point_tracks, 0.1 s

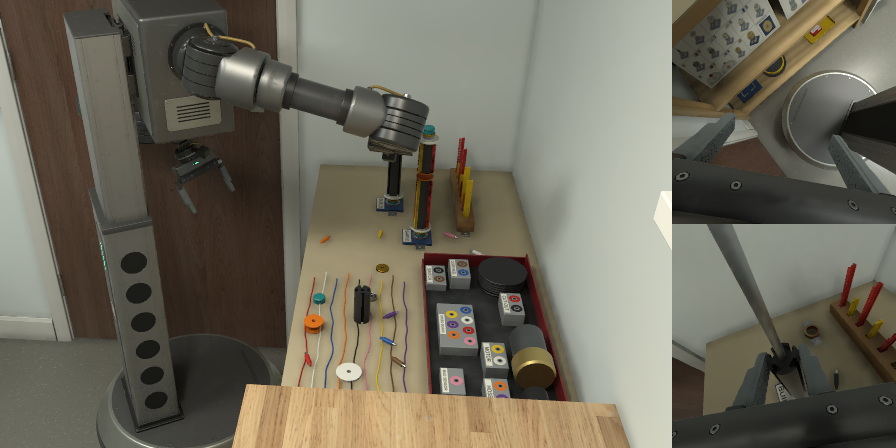R 158 -197 1955, 20 6 98, 97 14 -20, 35. L -336 -71 2002, 41 86 31, -80 50 -34, 110. Base. Camera 1814, 1 -85 -53
0: (389.1, 140.6, 1.838)
1: (384.6, 147.2, 1.961)
2: (405.0, 149.7, 1.949)
10: (190.1, 157.5, 1.964)
11: (190.0, 208.6, 1.980)
12: (231.1, 185.2, 2.024)
base: (0.000, 0.000, 0.000)

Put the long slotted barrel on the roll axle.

0: (389.2, 141.2, 1.839)
1: (386.0, 148.1, 1.961)
2: (403.7, 150.3, 1.952)
10: (190.4, 157.4, 1.965)
11: (190.3, 208.5, 1.981)
12: (231.3, 185.2, 2.024)
